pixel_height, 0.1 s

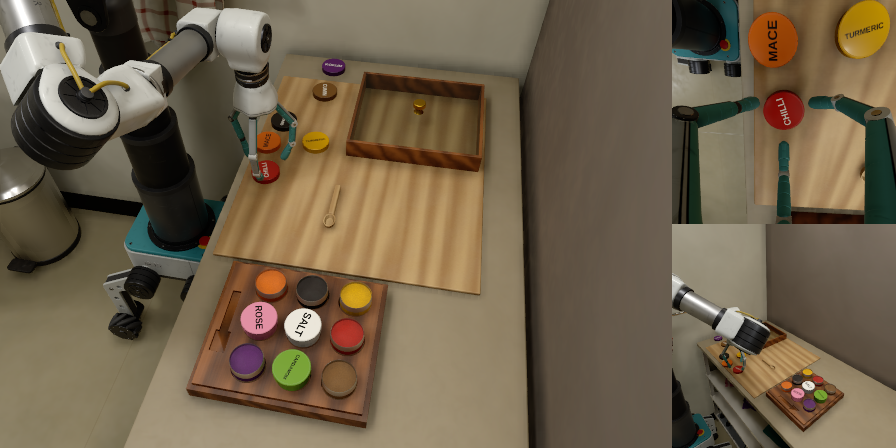R -152 825 839, 0 100 0, 81 0 -59, 70, tips 0 -41 200, 36 21 200, -36 21 200. Base. Camera 870, 0 78 63, 100 1 0

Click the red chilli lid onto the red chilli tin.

R264162042500500500501t500500500i500500500m500500500 B500500500
